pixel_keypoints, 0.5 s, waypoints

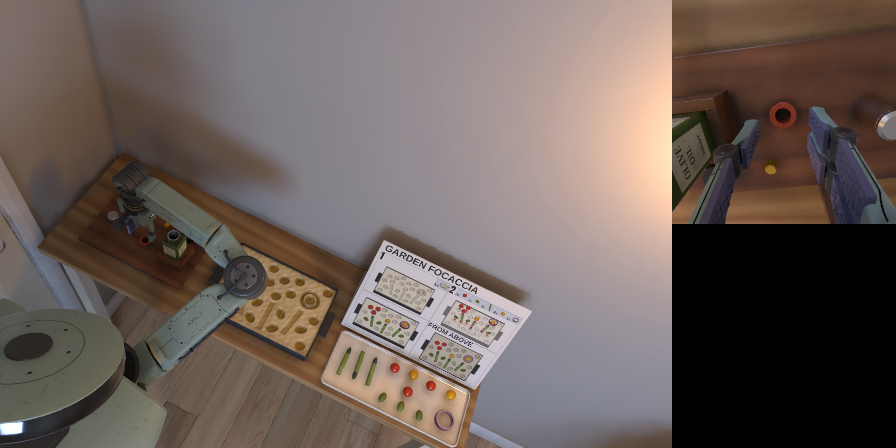R -532 19 1443, -20 51 84, -85 -52 11, 46. Base. Camera 1397, 20 -51 -84

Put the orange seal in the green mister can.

R305486522318528521300510521 B500500500
